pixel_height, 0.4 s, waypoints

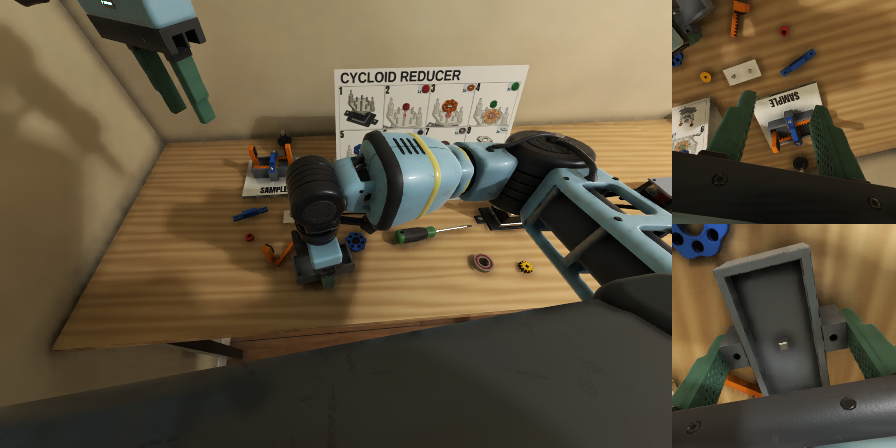R -28 424 199, 0 100 -1, 28 -1 -96, 88. L -200 160 305, 0 100 -1, -89 0 45, 46. Base. Camera 466, 0 82 57, 100 0 0

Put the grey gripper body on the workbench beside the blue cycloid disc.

R322262036500500500490 L188106306 B500500500
